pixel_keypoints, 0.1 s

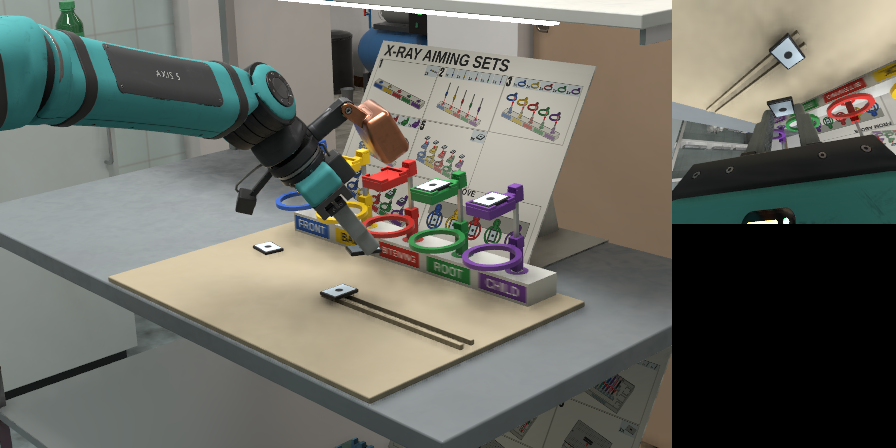R 35 19 1413, 60 71 36, -24 -27 93, 30. Camera 545, -4 -95 -31

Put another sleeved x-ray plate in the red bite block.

R467346503530451514515443507
